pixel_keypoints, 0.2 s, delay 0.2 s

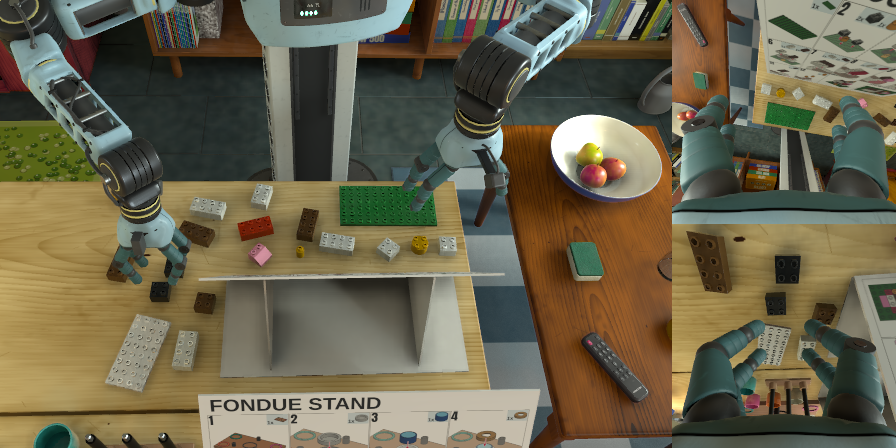R -299 76 1026, -4 71 70, 100 3 2, 40, tips 19 -27 131, 19 29 131, -19 29 131, -19 -29 131. L 176 -55 904, -3 56 83, -97 17 -16, 112, tips 19 66 131, 19 -66 131, -19 -66 131, -19 66 131. Base. Camera 1001, 4 -56 -83

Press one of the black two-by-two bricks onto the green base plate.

R305524534302596530334597530t500499500i500499500m500499501r500501501 L636359500576453500659432500
